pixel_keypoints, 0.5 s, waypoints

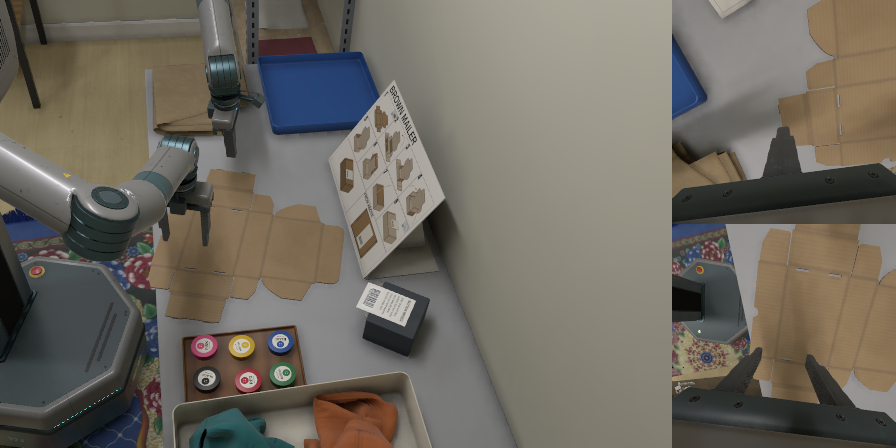R -346 29 1594, -10 67 74, 99 13 1, 80. L -271 -187 1793, -4 63 78, -10 77 -63, 0. Base. Camera 2092, 9 -67 -74

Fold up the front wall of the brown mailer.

R372489543354535541395543540 L396357531396408531398400531 B500500500
